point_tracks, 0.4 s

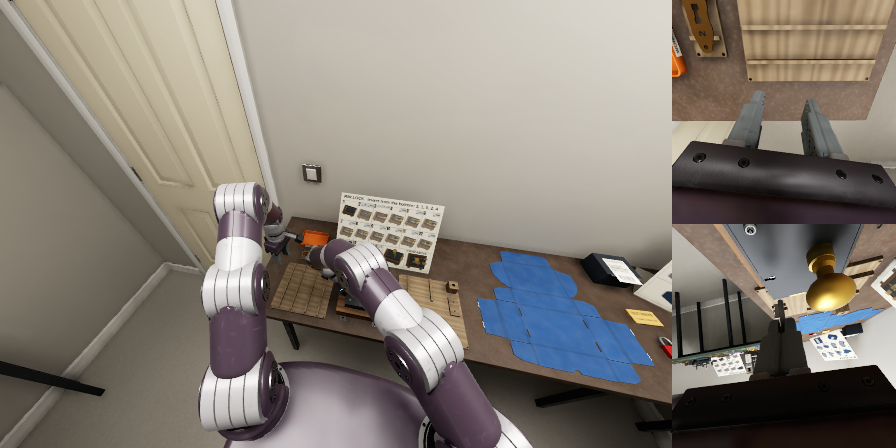R 108 237 770, 73 59 33, 26 -70 67, 5. L -212 131 882, 0 71 70, -38 65 -66, 43. Base. Camera 1746, 0 -71 -71
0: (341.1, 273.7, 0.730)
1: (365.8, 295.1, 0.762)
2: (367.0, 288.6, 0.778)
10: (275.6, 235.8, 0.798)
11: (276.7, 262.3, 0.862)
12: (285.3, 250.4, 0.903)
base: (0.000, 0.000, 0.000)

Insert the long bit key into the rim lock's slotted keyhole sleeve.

0: (340.4, 277.4, 0.749)
1: (364.7, 298.0, 0.780)
2: (365.7, 292.9, 0.793)
10: (275.7, 235.9, 0.797)
11: (276.8, 262.4, 0.861)
12: (285.4, 250.5, 0.902)
